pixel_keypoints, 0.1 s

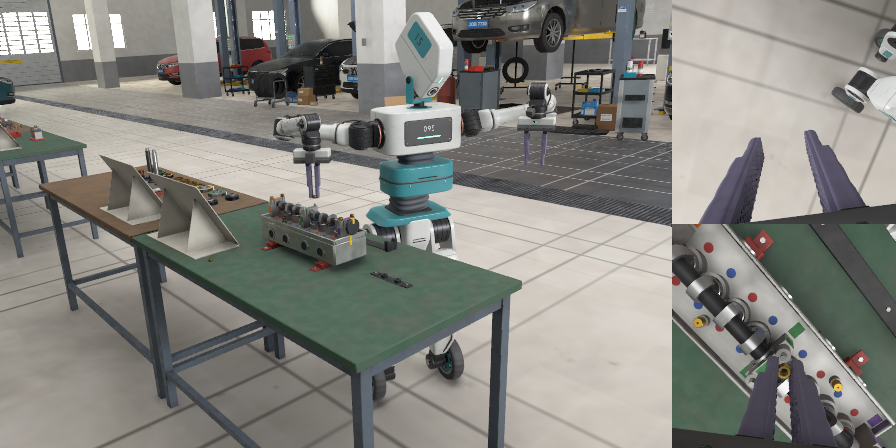R -78 -107 2150, 4 95 30, 99 1 -17, 12. L 741 -233 2220, 5 95 31, -90 -9 42, 44. Base. Camera 763, -5 -95 -30

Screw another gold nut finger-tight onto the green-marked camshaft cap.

R476411503474459503480459504 L698358500 B500500500
